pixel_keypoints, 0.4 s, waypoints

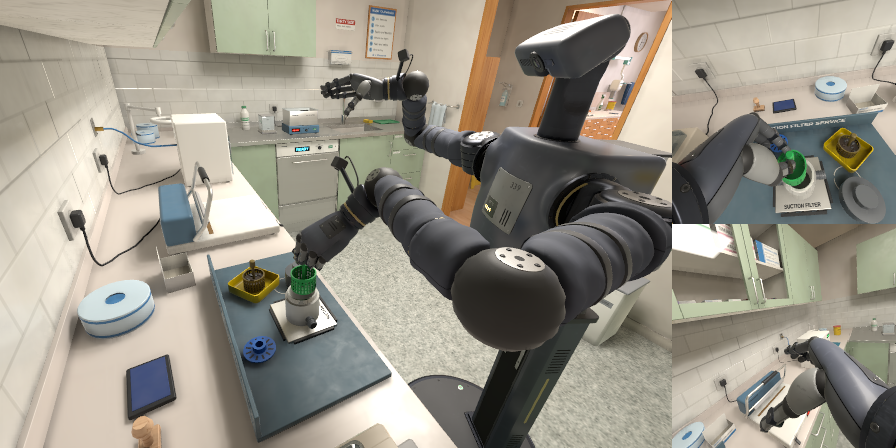R 0 -349 863, -81 58 -8, -55 -72 42, 96, tips 15 -12 123, 21 106 124, 4 106 125, -13 107 122, -28 104 102. L -66 72 641, -35 62 70, 73 -29 62, 2, tips 15 -33 124, 17 -56 126, 7 -44 64, -10 -41 57, -21 -41 52. Camera 550, 4 -89 -46

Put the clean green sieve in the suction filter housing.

R533279499511331499488297499 L484498519469547515462551522t503484495i502516494m500499498r499497499l500500500
